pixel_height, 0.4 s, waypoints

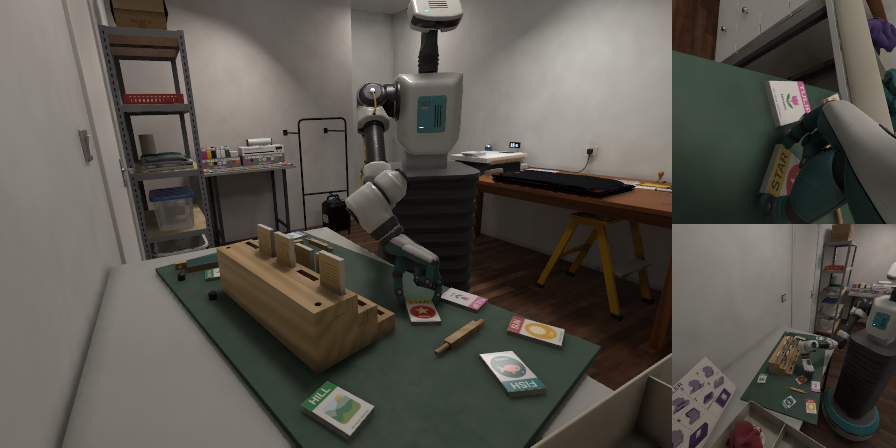R 158 360 645, -1 95 -31, 100 -1 -7, 33, tips 14 12 124, 15 78 125, 6 43 66, -9 40 59, -21 40 53. Base. Camera 387, -1 29 96, 100 4 0

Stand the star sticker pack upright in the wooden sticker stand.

R418292039500502500485t502517498i501487498m500500497r499501499l500501498 B500500500
